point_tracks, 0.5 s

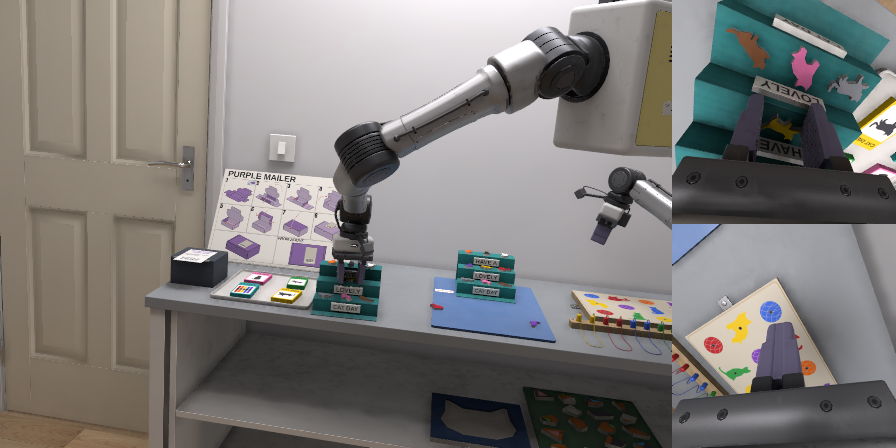R 737 40 1698, -31 90 31, 51 -12 85, 0. L 35 132 1494, -7 98 16, -99 -6 -12, 37. Base. Camera 1250, 7 -98 -19
0: (617.5, 198.4, 1.660)
1: (597.6, 238.0, 1.689)
2: (598.6, 236.9, 1.706)
10: (353.2, 228.9, 1.474)
11: (337.8, 276.2, 1.491)
12: (360.8, 277.3, 1.497)
base: (0.000, 0.000, 0.000)

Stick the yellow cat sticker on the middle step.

0: (617.5, 198.3, 1.660)
1: (597.6, 237.9, 1.689)
2: (598.6, 236.9, 1.707)
10: (353.2, 228.5, 1.474)
11: (334.8, 275.7, 1.490)
12: (363.8, 277.0, 1.498)
